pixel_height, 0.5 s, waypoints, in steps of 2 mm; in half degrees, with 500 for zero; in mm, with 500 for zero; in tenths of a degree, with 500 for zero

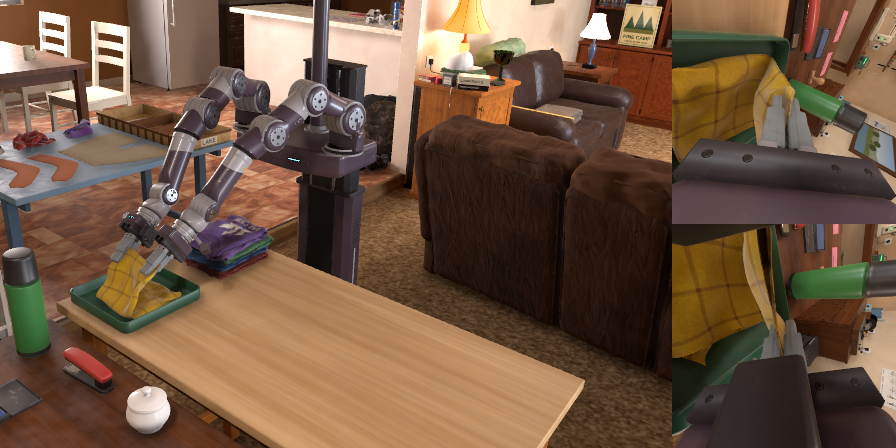R -542 804 1526, -41 57 -71, -35 -82 -46, 7. L -445 798 1454, -56 57 -61, -34 -82 -45, 7. Base. Camera 1711, 2 40 91, 100 -5 0

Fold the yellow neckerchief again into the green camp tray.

R126262444508501495498 L155274447508499494499 B500500500
